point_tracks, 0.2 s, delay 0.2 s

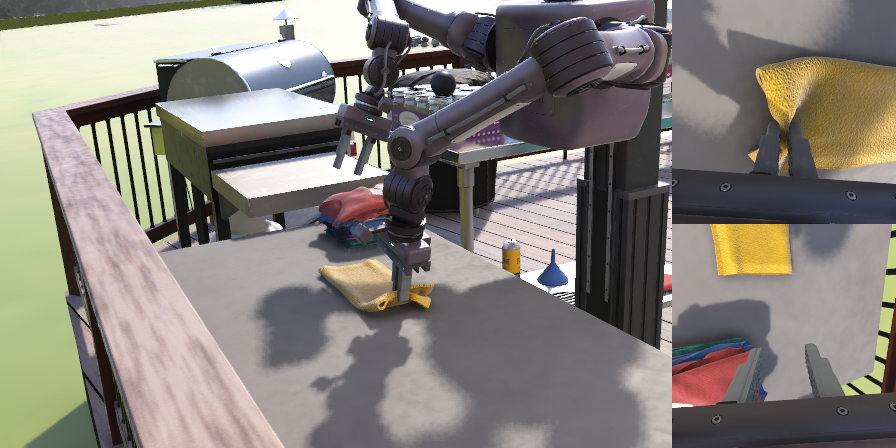R 26 -122 1631, -32 94 12, -86 -24 -45, 40. L 116 123 1388, -2 87 49, -40 -46 80, 8. Base. Camera 1375, -7 -95 -30
0: (366.1, 111.0, 1.616)
1: (359.6, 169.2, 1.644)
2: (335.2, 161.4, 1.617)
10: (403.6, 233.6, 1.329)
11: (396.1, 287.3, 1.399)
12: (403.2, 295.4, 1.377)
base: (0.000, 0.000, 0.000)

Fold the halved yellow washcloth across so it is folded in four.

10: (397.5, 218.3, 1.340)
11: (393.3, 275.8, 1.401)
12: (400.3, 282.3, 1.379)
